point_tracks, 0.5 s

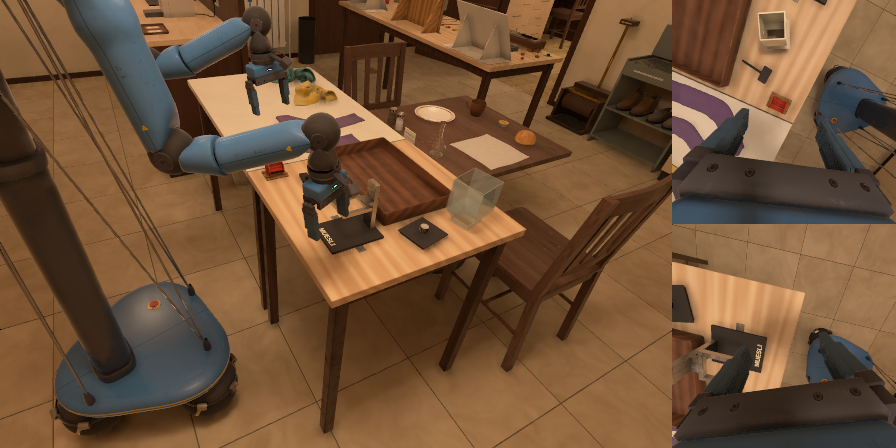R -17 -5 917, 5 77 64, -63 52 -58, 94. L -191 -350 1184, 6 78 62, -75 45 -49, 94. Base. Camera 1555, 6 -78 -63
0: (324.0, 176.7, 0.841)
1: (343.1, 208.5, 0.950)
2: (311.0, 234.4, 0.885)
10: (262.8, 62.0, 1.109)
11: (253.5, 110.0, 1.156)
12: (285.6, 98.2, 1.211)
base: (0.000, 0.000, 0.000)

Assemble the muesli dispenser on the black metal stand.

0: (323.0, 171.4, 0.859)
1: (343.0, 204.1, 0.963)
2: (310.7, 226.0, 0.910)
10: (258.1, 60.2, 1.116)
11: (248.8, 107.5, 1.168)
12: (282.6, 96.2, 1.215)
